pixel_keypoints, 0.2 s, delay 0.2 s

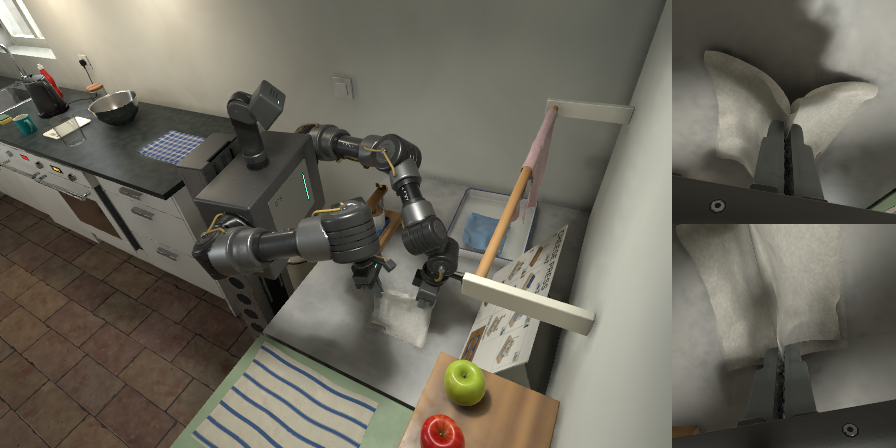R 124 198 1181, 35 76 54, -39 65 -66, 4. L 240 218 1133, -9 68 73, -39 65 -65, 3. Base. Camera 1026, -14 -74 -66

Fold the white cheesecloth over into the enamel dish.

R528540470544581471542594463 L598551482587603472588589479 B500500500
